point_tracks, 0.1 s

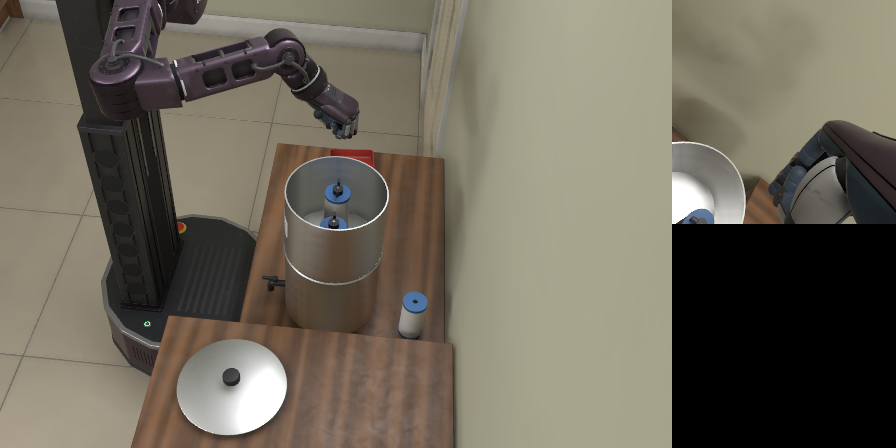R 5 -160 1416, -4 67 74, 99 11 -4, 0, tips 18 37 68, 15 39 104, 5 36 62, -8 33 56, -19 32 50. Base. Camera 1368, 4 -67 -74
0: (340.8, 79.8, 1.327)
1: (332.1, 133.2, 1.416)
2: (343.2, 134.3, 1.415)
3: (0.018, 0.037, 0.068)
4: (0.015, 0.039, 0.104)
5: (0.005, 0.036, 0.062)
6: (-0.008, 0.033, 0.056)
7: (-0.019, 0.032, 0.050)
base: (0.000, 0.000, 0.000)

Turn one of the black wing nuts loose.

0: (341.1, 81.6, 1.329)
1: (332.4, 134.8, 1.418)
2: (343.5, 136.0, 1.417)
3: (0.018, 0.037, 0.067)
4: (0.014, 0.040, 0.105)
5: (0.005, 0.036, 0.063)
